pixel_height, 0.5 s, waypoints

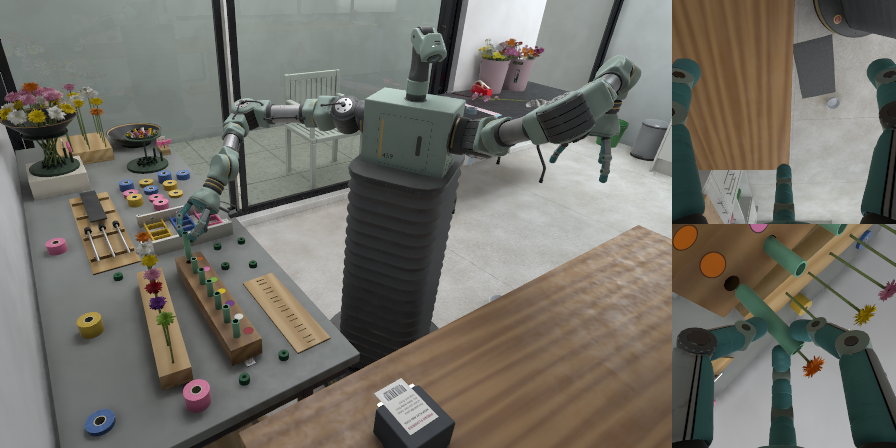R -408 714 1110, -36 61 -71, -26 -79 -55, 21, tips 0 -25 147, 15 6 146, -14 5 146. L 699 453 1123, 0 100 0, -90 0 44, 142, tips 0 82 147, 71 -41 147, -71 -41 147. Base. Camera 858, 2 51 86, 100 -4 0

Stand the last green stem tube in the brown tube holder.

R188241120501500502485t500500500i490499496m509498496 L585164406 B500500500
